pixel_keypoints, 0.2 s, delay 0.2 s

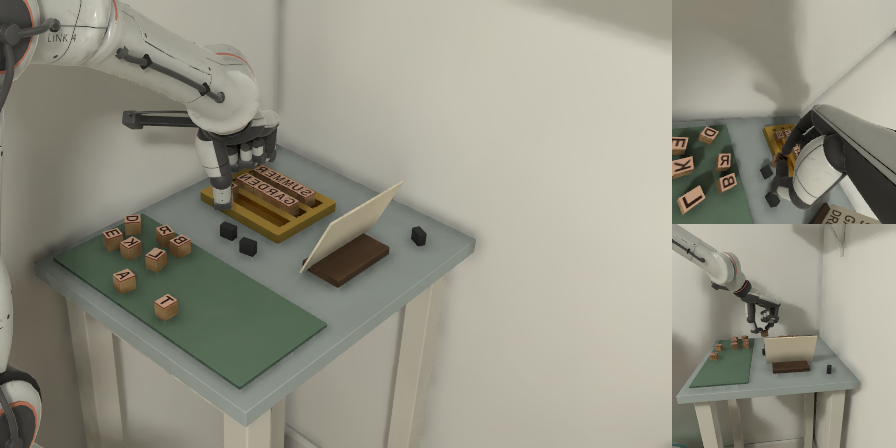R -163 -45 1298, -1 78 63, 0 -63 78, 4, tips 25 48 155, 26 83 157, 9 64 89, -14 60 80, -31 60 72. Camera 769, 6 -83 -55

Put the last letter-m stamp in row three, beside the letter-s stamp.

R396338531399441532395430528t501505498i501495498m500500500r500500500l501500500
